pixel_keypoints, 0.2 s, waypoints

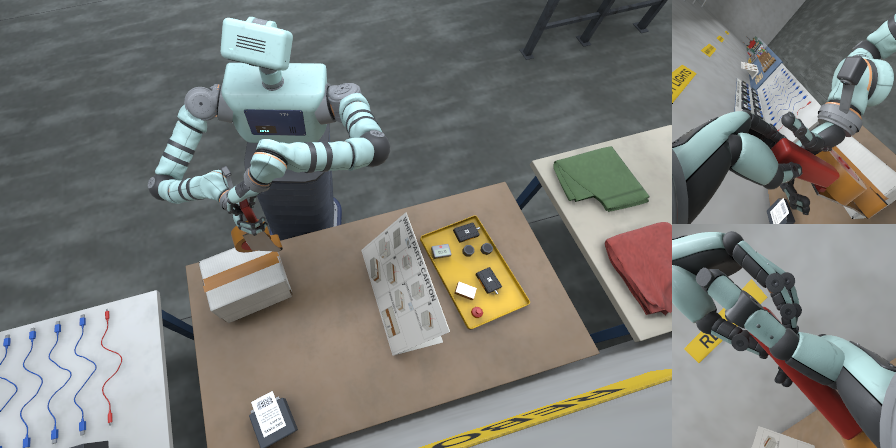R -188 -10 1052, 99 14 -10, -17 87 -46, 26, tips 102 5 33, 18 39 92, 4 47 98. L -234 -45 1016, 2 43 90, 92 -36 15, 16, tips 12 -27 104, 17 -55 106, 4 -55 105. Base. Camera 1480, -2 -43 -90

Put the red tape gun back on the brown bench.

R383485497428481499423507495t498495504i500504504m500504505 L398436498413470497406474499t504468483i500525489m500512495 B500500500
